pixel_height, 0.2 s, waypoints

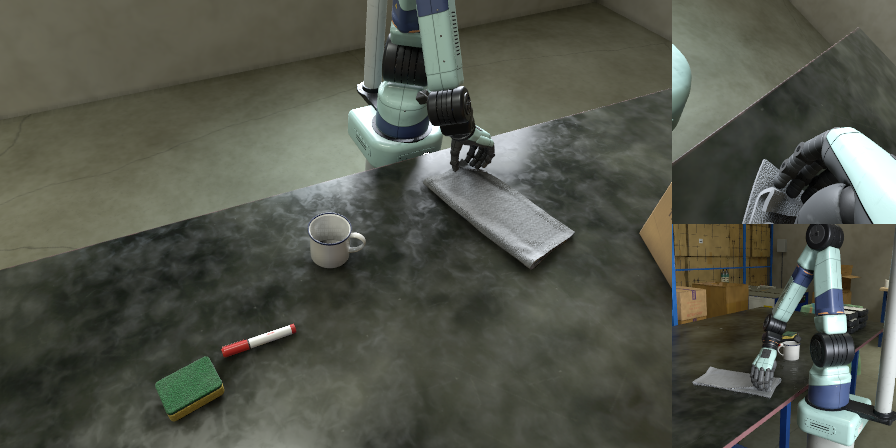R 311 775 958, -2 100 -1, 81 2 58, 30, tips 15 24 124, 21 70 125, 4 69 125, -13 70 121, -28 72 109. Camera 803, 0 72 70, 100 0 0

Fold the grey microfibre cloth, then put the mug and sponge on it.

R466160026500500499499t500500500i500500501m500500500r500500500l500500500
